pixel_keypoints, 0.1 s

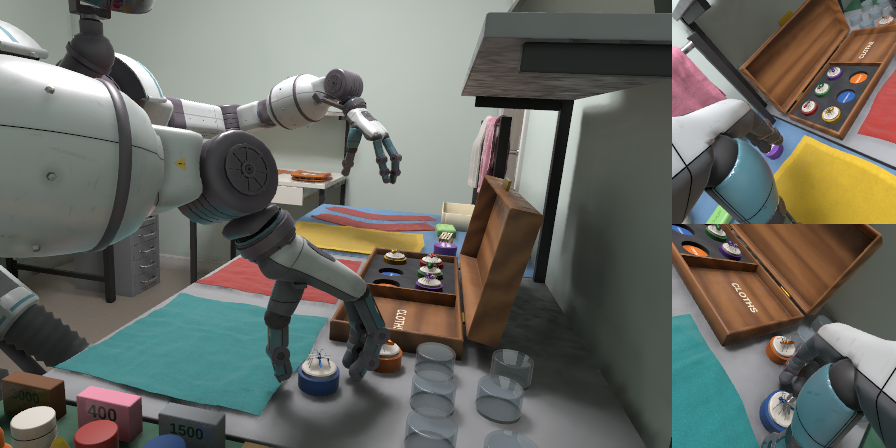R -20 166 565, -6 97 22, 95 -1 31, 66, tips 21 15 154, 30 101 155, 6 101 155. L 80 -132 1217, -5 97 22, -74 -19 65, 119, tips 22 14 152, 30 -130 154, 6 -130 154. Camera 1096, 6 -97 -22

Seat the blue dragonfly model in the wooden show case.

R488569502450714503514704501t500500500i500500500m500500500 L533353500
